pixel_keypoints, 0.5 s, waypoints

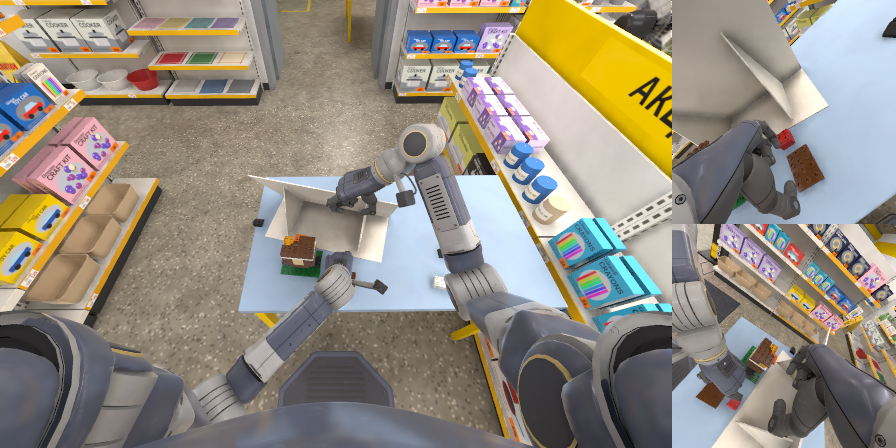R 39 -25 606, 0 55 83, -100 -6 4, 24, tips 17 20 106, 16 74 108, 6 44 74, -10 40 66, -22 39 59. L 27 158 746, 1 56 83, -11 82 -55, 33, tips 16 -13 109, 15 -80 110, 6 -43 74, -10 -40 66, -21 -39 59. Base. Head 0 56. Camera 1512, 0 -56 -83

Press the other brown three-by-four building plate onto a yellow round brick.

R518433500526484500505483500t500500500i500500500m500500500r500500500l500500500 L510559542507596535508569540t500500500i499500500m500500500r500500500l500500499 B500500500
